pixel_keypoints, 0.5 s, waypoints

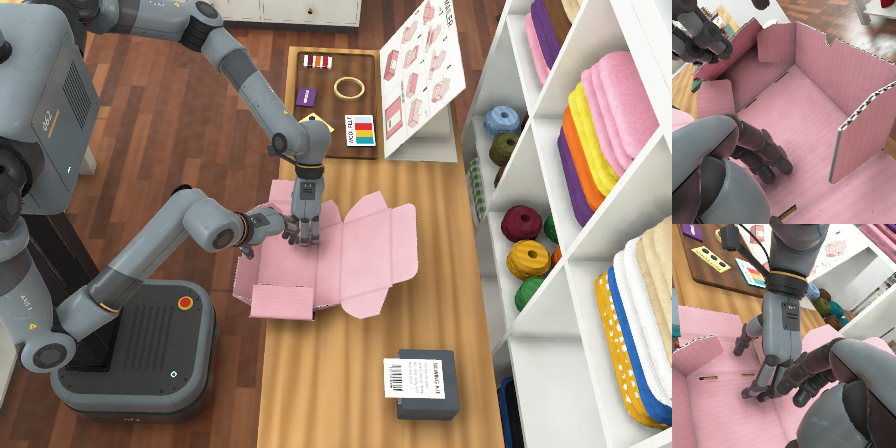R -146 37 1217, 1 53 85, 76 -56 34, 67, tips 17 5 124, 27 89 125, 6 89 125, -16 89 121. L -81 5 1374, -3 55 83, 3 -83 56, 63, tips 17 -6 124, 27 -84 125, 6 -87 125, -16 -86 121. Base. Camera 1991, 5 -55 -83

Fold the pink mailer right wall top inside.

R401479513386526523431527499t500497500i500503500m500504500r500503500 L464462508466488505464523513t500492500i500503500m500504500r500500500 B500500500
